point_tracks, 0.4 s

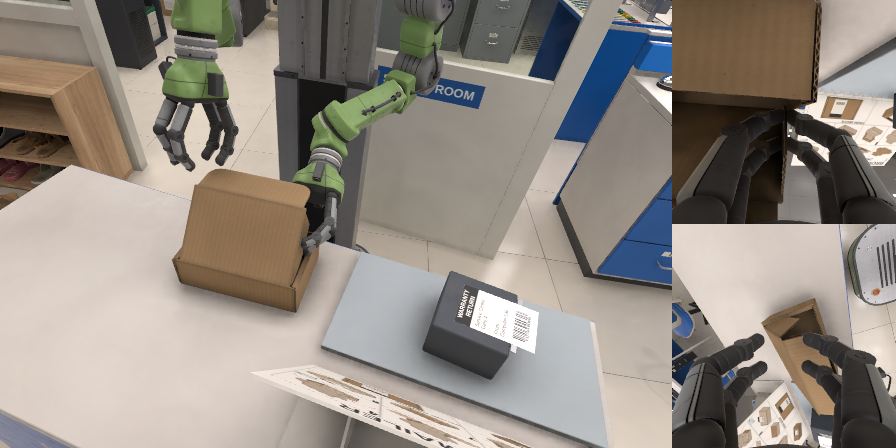R -225 -110 638, -13 91 40, 58 -26 77, 42, tips 18 -29 146, 18 29 146, -18 29 146, -18 -29 146. L -57 33 662, -23 89 -39, 97 21 -8, 0, tips 18 7 146, 18 -5 147, -18 -6 146, -18 6 146. Base. Camera 573, 6 -73 -68
0: (196.0, 78.4, 0.590)
1: (180.5, 158.5, 0.614)
2: (212.8, 153.5, 0.662)
3: (0.018, -0.029, 0.146)
4: (0.018, 0.029, 0.146)
5: (-0.018, 0.029, 0.146)
6: (-0.018, -0.029, 0.146)
10: (318.5, 182.3, 0.709)
11: (306.9, 243.7, 0.662)
12: (295.5, 241.1, 0.663)
13: (0.018, 0.007, 0.146)
14: (0.018, -0.005, 0.147)
15: (-0.018, -0.006, 0.146)
16: (-0.018, 0.006, 0.146)
base: (0.000, 0.000, 0.000)

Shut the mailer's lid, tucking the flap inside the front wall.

0: (230.1, 91.6, 0.560)
1: (224.0, 175.2, 0.602)
2: (243.2, 159.8, 0.652)
3: (0.018, -0.030, 0.146)
10: (318.6, 182.7, 0.710)
11: (307.0, 244.0, 0.661)
12: (295.6, 241.4, 0.663)
13: (0.019, -0.016, 0.133)
14: (0.018, 0.025, 0.129)
15: (-0.018, 0.022, 0.129)
16: (-0.018, -0.023, 0.126)
